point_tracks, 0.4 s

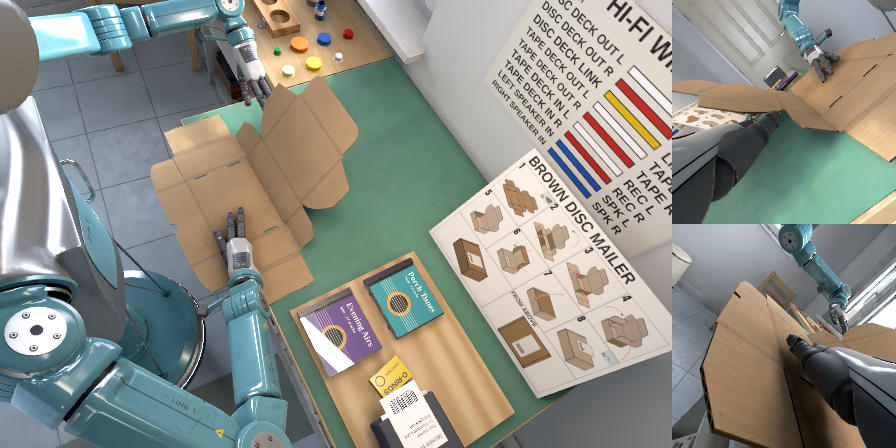R -221 76 964, -17 12 98, -10 -99 10, 29, tips 56 104 74, 26 142 98, 4 153 103. L -207 -314 1075, -1 62 79, -55 -66 51, 30, tips 55 -104 74, 27 -143 96, 5 -154 101. Base. Camera 1660, 14 -43 -89
0: (235.5, 253.8, 0.846)
1: (239.3, 267.0, 0.961)
2: (237.8, 245.8, 0.966)
3: (0.056, 0.104, 0.074)
4: (0.026, 0.142, 0.098)
5: (0.004, 0.153, 0.103)
10: (246.7, 56.5, 0.981)
11: (249.8, 95.3, 1.088)
12: (258.6, 105.1, 1.062)
13: (0.055, -0.104, 0.074)
14: (0.027, -0.143, 0.096)
15: (0.005, -0.154, 0.101)
base: (0.000, 0.000, 0.000)

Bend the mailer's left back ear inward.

0: (237.7, 254.5, 0.857)
1: (240.7, 267.8, 0.970)
2: (240.1, 253.3, 0.976)
4: (0.026, 0.137, 0.103)
5: (0.001, 0.136, 0.118)
10: (246.0, 57.4, 0.991)
11: (249.0, 95.3, 1.098)
12: (257.9, 105.2, 1.073)
14: (0.027, -0.144, 0.096)
15: (0.005, -0.153, 0.102)
